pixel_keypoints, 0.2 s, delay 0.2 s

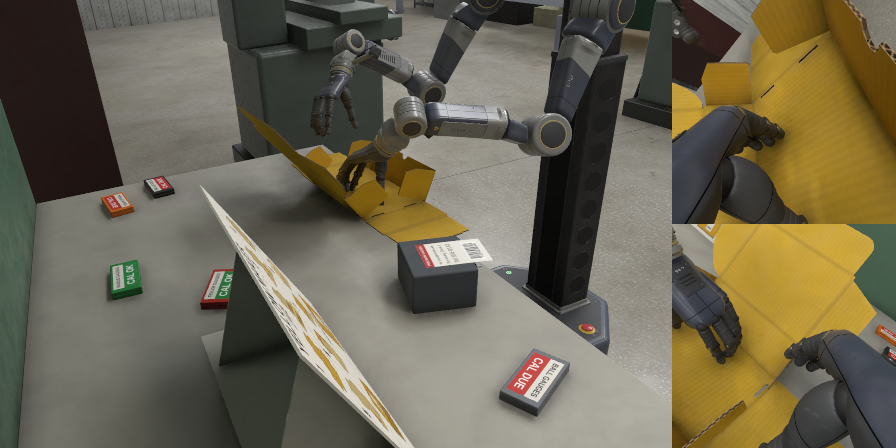R 12 -250 1473, 18 97 18, -64 26 -73, 96, tips 16 -12 123, 21 105 124, 4 106 125, -12 107 122, -28 104 102. L 70 -75 1363, -13 93 35, 63 35 -69, 95, tips 13 10 124, 20 -100 126, 4 -99 125, -13 -102 122, -28 -101 104. Base. Camera 1380, -6 -89 -46

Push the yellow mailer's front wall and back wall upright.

R494286500513352493492359507t559567482i504528482m500526492r498516493l496507495 L535391505543473509516453501t502495502i501502501m500499500r500500500l500500500 B500500500
